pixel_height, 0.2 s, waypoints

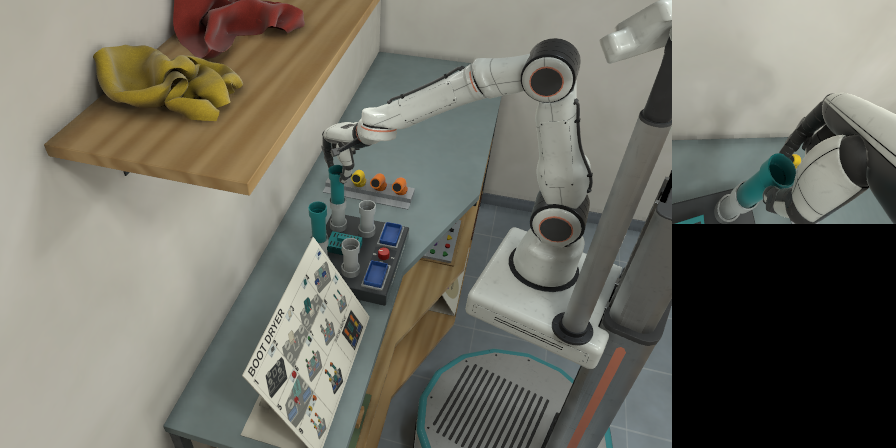R -17 1018 1343, -7 99 11, -52 -13 84, 26, tips 21 35 176, 22 99 177, 9 64 89, -14 61 79, -31 60 72. Base. Camera 1283, -1 67 74, 100 2 0

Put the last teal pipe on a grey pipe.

R336170266501499501506t500496500i500504500m500500501r500500500l501500500 B500499500
